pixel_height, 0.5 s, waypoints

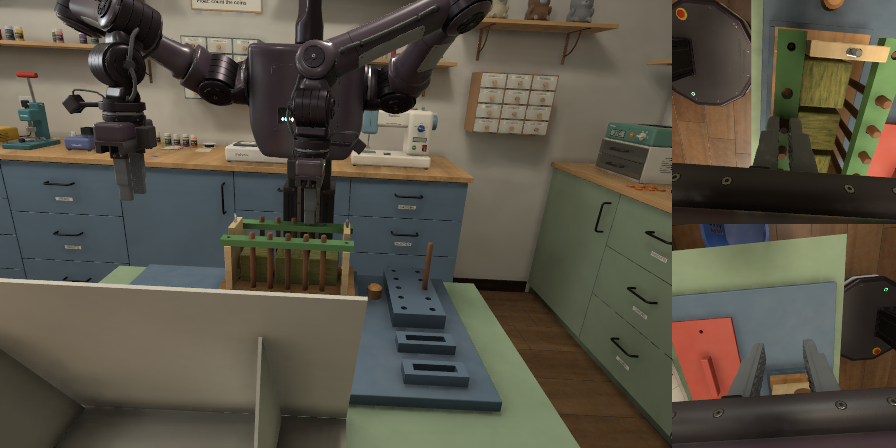R -353 196 693, 0 100 0, 2 0 100, 36. L -40 250 752, 0 100 0, -3 0 -100, 9. Base. Camera 409, 2 33 94, 100 -5 0

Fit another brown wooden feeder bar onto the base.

R132189213500500500500 L309216157500500500513 B500500500
